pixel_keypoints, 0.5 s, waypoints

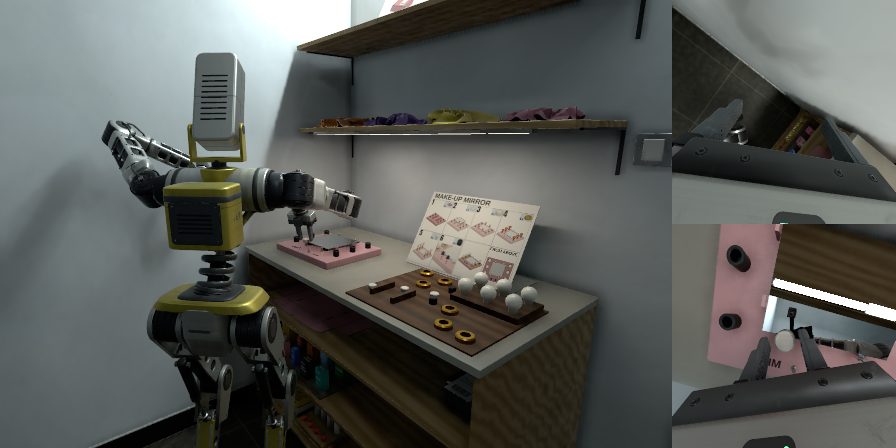R -128 58 1658, 13 87 47, 90 9 -42, 40. L -563 -16 1539, -29 88 37, 47 -20 86, 110. Base. Camera 493, -1 -97 -22

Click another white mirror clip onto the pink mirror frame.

R466477495464515495477516497 L362451500 B500500500
